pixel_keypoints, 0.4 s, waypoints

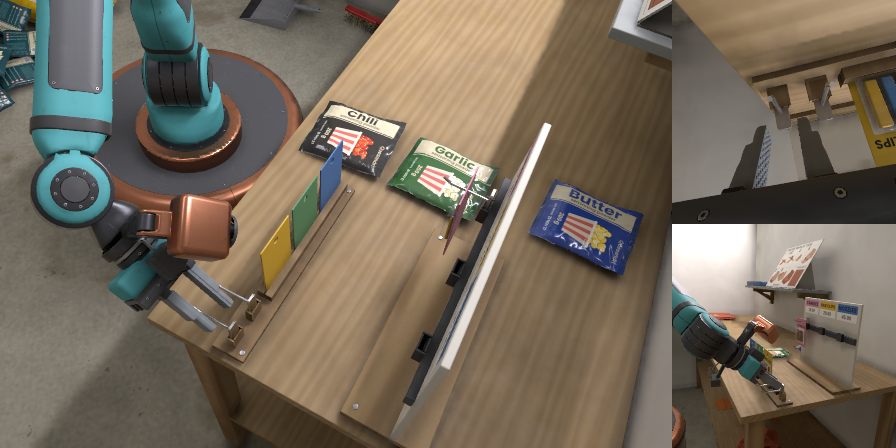R -158 114 705, 66 67 34, 47 -72 51, 28. Camera 730, 7 -55 -83

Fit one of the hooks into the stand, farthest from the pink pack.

R321559513380669512402624511
